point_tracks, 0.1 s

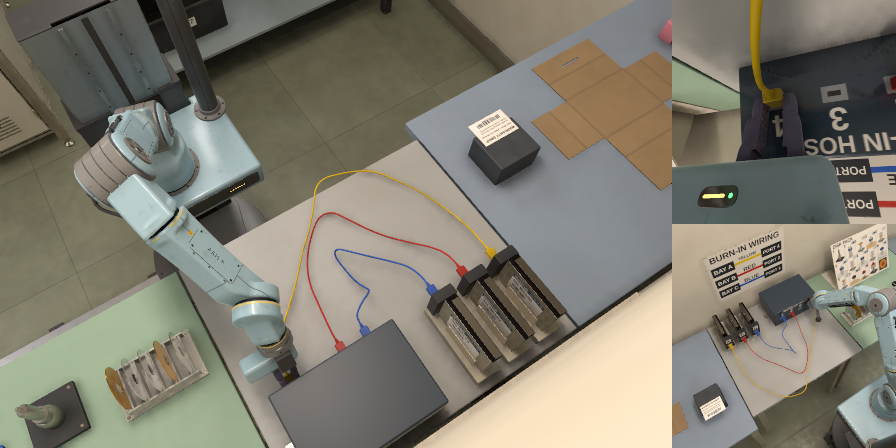R -86 300 1033, 29 80 53, 86 -46 22, 17. Base. Camera 1981, -3 -45 -89
0: (269.8, 333.0, 0.969)
1: (283.4, 379.4, 1.029)
2: (299.7, 369.7, 1.037)
base: (0.000, 0.000, 0.000)

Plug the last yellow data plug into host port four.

0: (269.4, 333.3, 0.971)
1: (278.7, 383.0, 1.027)
2: (305.1, 366.9, 1.040)
